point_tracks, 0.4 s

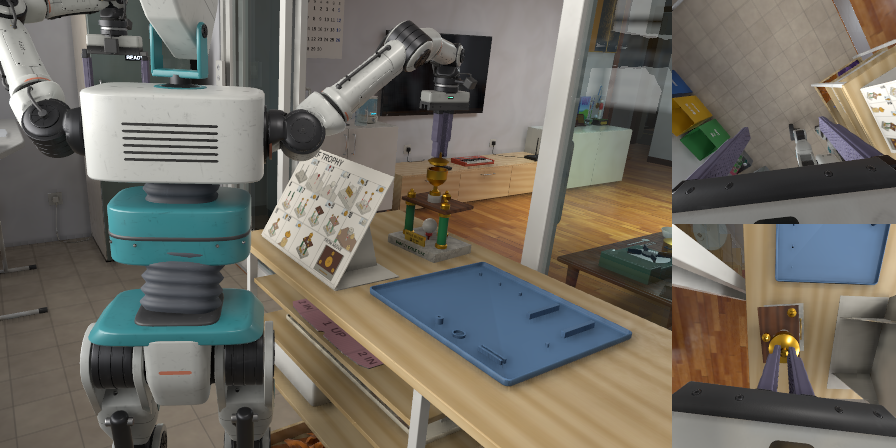R 286 -198 1545, -5 95 32, -90 9 -42, 14. L -578 -328 1487, -5 95 32, 99 1 12, 128. Base. Camera 567, 5 -95 -32
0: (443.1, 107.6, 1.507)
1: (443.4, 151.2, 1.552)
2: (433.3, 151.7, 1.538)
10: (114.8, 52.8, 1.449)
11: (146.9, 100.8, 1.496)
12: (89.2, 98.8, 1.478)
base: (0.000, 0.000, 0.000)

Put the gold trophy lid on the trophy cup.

0: (442.8, 109.0, 1.509)
1: (442.5, 152.5, 1.553)
2: (433.8, 153.0, 1.541)
10: (114.7, 52.8, 1.449)
11: (146.9, 100.8, 1.496)
12: (89.2, 98.8, 1.478)
